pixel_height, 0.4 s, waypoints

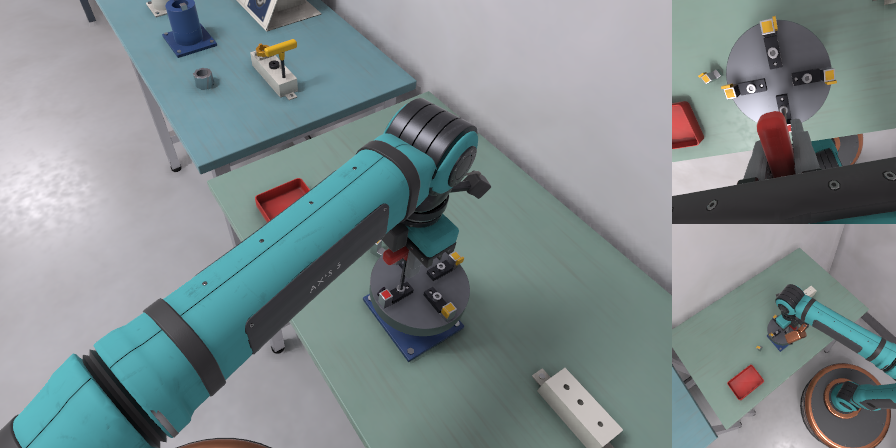R 100 583 391, 0 100 0, 56 0 -83, 17. Camera 779, 0 78 62, 100 0 0

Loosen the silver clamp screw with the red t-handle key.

R406259202500556500483
